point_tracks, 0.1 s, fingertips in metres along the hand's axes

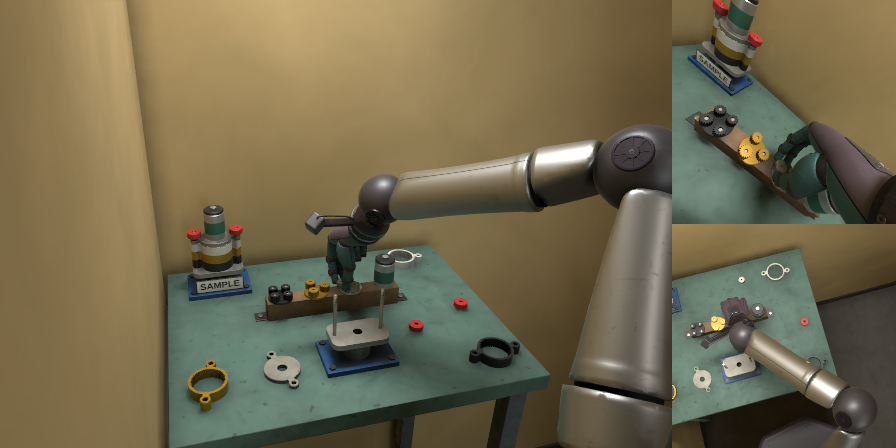R 12 104 1006, -2 90 43, -37 -41 83, 12, tips 14 33 124, 24 60 126, 6 61 125, -10 43 56, -22 42 51. Base. Camera 585, 2 -90 -43
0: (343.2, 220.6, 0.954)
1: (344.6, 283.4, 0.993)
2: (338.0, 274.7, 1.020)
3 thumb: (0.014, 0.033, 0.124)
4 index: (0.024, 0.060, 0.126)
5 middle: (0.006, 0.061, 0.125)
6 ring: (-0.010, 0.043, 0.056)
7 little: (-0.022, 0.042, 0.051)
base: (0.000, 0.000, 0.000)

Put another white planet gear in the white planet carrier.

0: (343.2, 220.6, 0.954)
1: (345.1, 284.1, 0.991)
2: (337.6, 274.1, 1.022)
3 thumb: (0.014, 0.030, 0.124)
4 index: (0.025, 0.062, 0.126)
5 middle: (0.006, 0.064, 0.125)
